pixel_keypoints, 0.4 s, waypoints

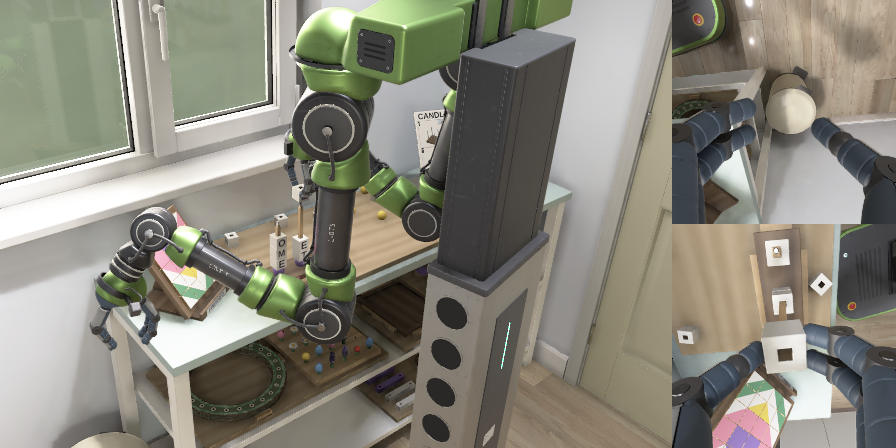R -88 -90 1785, -2 87 48, 63 39 -67, 26, tips 0 -21 144, 12 22 146, -12 22 146. L -398 218 1363, -4 87 49, -88 20 -42, 43, tips 0 31 145, 12 -30 146, -12 -30 146. Base. Camera 1075, 3 -87 -49

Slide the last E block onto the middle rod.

R464389505461450502467457508t500512496i500488497m500487496 L286591500274676499310662501t500500501i500501500m500501500 B500500500
